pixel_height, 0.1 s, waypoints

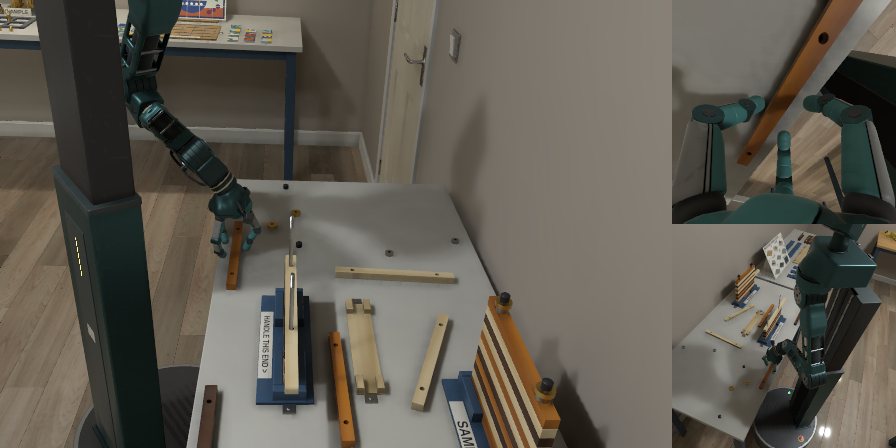R -199 826 1304, 0 100 0, -100 0 -7, 52, tips 0 -35 152, 30 17 153, -29 17 153. Base. Camera 864, 3 50 87, 100 -6 0

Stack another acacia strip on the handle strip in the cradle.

R230249025500501500488t500502500i497498499m503498499 B499500499
